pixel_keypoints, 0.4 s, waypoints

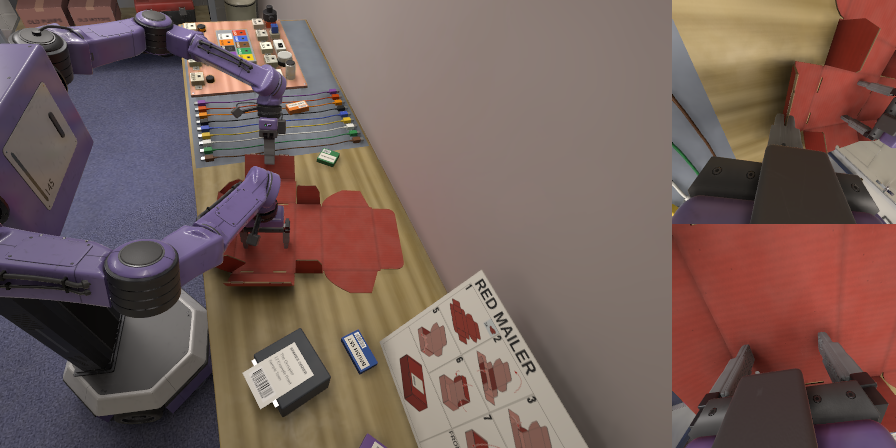R -183 47 980, -9 61 79, 99 1 11, 93. L -193 -187 1090, -6 91 41, 9 42 -90, 2. Base. Camera 832, 9 -61 -79

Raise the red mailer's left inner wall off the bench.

R427487510407529508452529509 L431336389432402423433392427 B500500500
